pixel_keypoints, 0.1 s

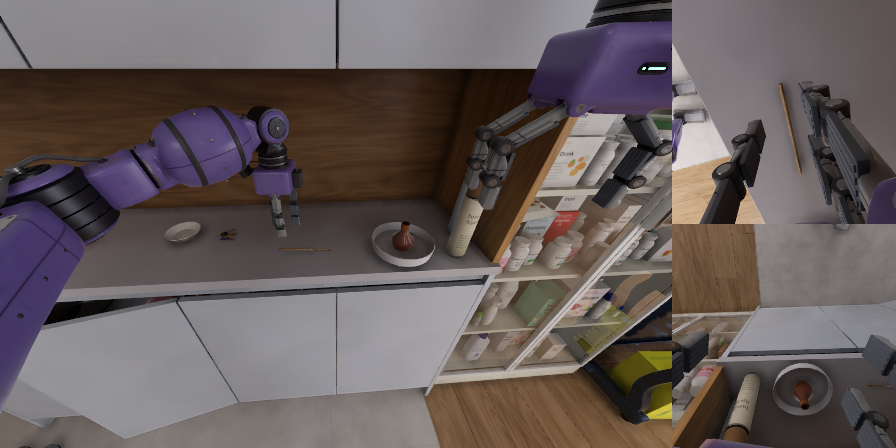R 251 -30 284, 0 83 56, -98 -10 15, 128. L -141 0 609, 0 83 56, 2 -56 83, 40. Camera 435, 0 -83 -56

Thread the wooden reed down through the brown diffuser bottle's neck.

R761297501 L441444515449497508446512520
